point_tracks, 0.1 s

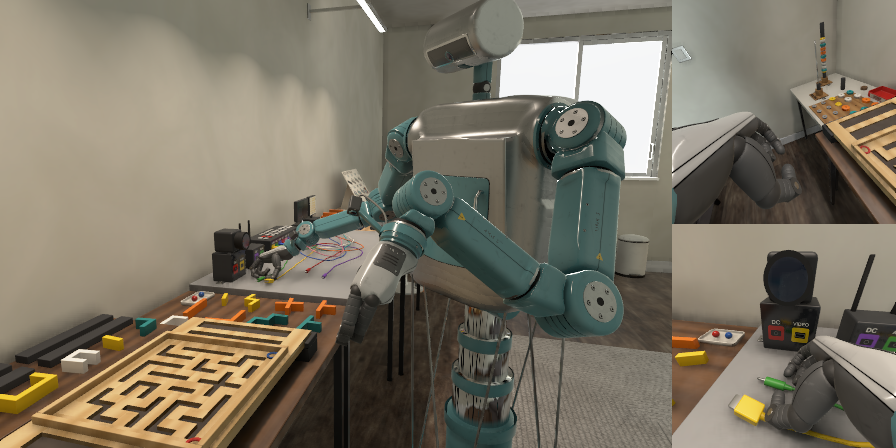R -247 187 1449, -27 86 -42, -90 -7 43, 14, tips 17 26 107, 17 67 108, 6 44 74. L 9 148 572, -41 88 24, 19 -17 97, 10, tips 17 -29 106, 17 -65 108, 7 -44 74. Base. Camera 436, 0 -98 -18
0: (272.2, 247.4, 1.500)
1: (264.5, 280.4, 1.442)
2: (256.0, 279.1, 1.456)
3: (0.017, 0.026, 0.107)
4: (0.017, 0.067, 0.108)
5: (0.006, 0.044, 0.074)
10: (382.2, 257.5, 0.543)
11: (343.7, 332.2, 0.586)
12: (339.7, 341.8, 0.557)
13: (0.017, -0.029, 0.106)
14: (0.017, -0.065, 0.108)
15: (0.007, -0.044, 0.074)
base: (0.000, 0.000, 0.000)

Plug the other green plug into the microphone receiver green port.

0: (272.2, 247.8, 1.499)
1: (264.3, 280.7, 1.441)
2: (256.0, 279.5, 1.456)
3: (0.018, 0.027, 0.106)
4: (0.017, 0.067, 0.107)
5: (0.007, 0.044, 0.075)
10: (382.0, 257.4, 0.543)
11: (343.5, 332.1, 0.586)
12: (339.6, 341.7, 0.558)
13: (0.017, -0.030, 0.106)
14: (0.017, -0.064, 0.108)
